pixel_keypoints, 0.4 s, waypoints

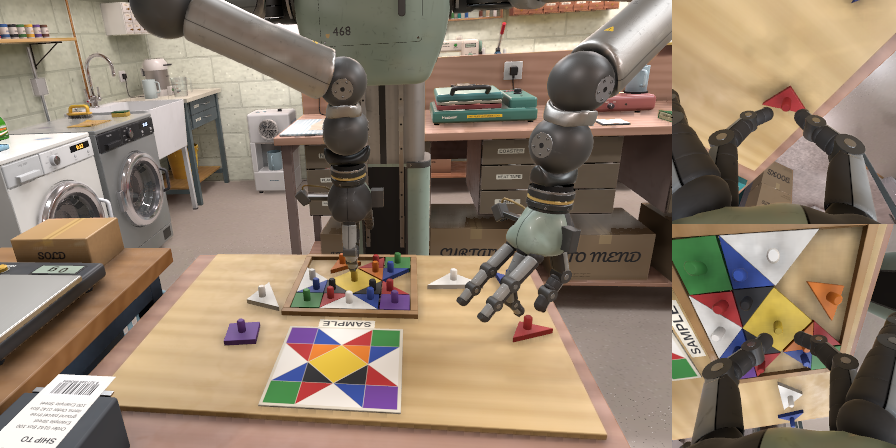R 32 58 891, 7 89 45, 13 -46 88, 22, tips 0 -21 145, 23 102 130, 0 19 147, -23 102 129. L 284 116 715, -4 95 32, 93 -9 37, 23, tips 0 21 145, 23 -103 129, 0 -19 147, -23 -102 129. Base. Camera 1243, -6 -93 -36

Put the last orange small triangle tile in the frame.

R501443578504534578507520570t500501500i500500500m500500500r500500500 L706501500704613501680620499t500501500i500500500m500500500r500500500 B500500500
